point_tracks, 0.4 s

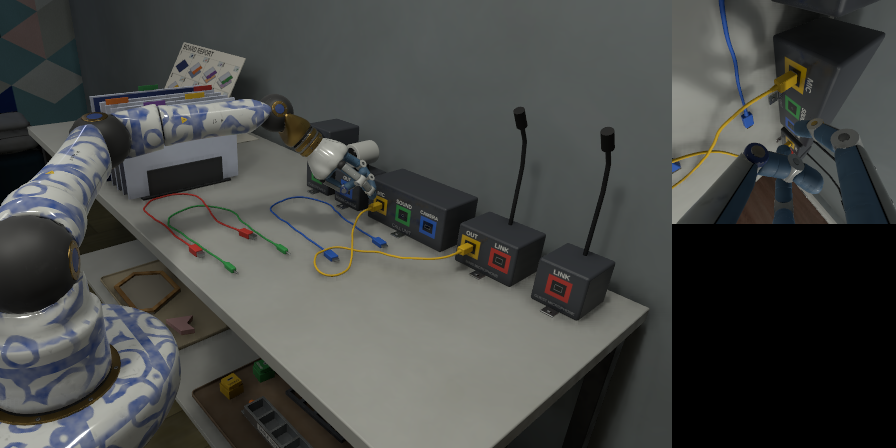R 65 -65 1096, 74 61 28, 67 -65 -36, 31, tips 0 28 102, 18 10 146, -18 10 146. Base. Camera 513, 4 -90 -44
0: (323.3, 155.1, 1.062)
1: (357.3, 200.1, 1.105)
2: (374.0, 183.9, 1.087)
3: (0.000, 0.028, 0.102)
4: (0.018, 0.010, 0.146)
5: (-0.018, 0.010, 0.146)
base: (0.000, 0.000, 0.000)

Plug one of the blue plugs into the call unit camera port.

0: (334.9, 158.8, 1.073)
1: (356.7, 212.7, 1.097)
2: (374.4, 203.0, 1.066)
4: (0.019, 0.010, 0.147)
base: (0.000, 0.000, -0.001)
